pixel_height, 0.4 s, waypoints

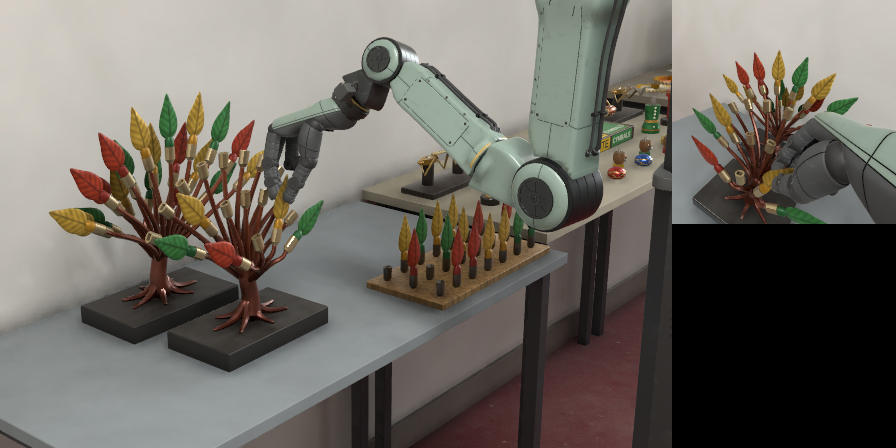R -85 530 1694, -23 95 -21, -84 -9 53, 0, tips 20 47 149, 31 67 150, 8 65 150, -14 52 68. Camera 780, 0 33 94, 100 1 0

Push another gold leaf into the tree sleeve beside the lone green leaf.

R285190249500500500502t500499500i500501500m500502500r500500500
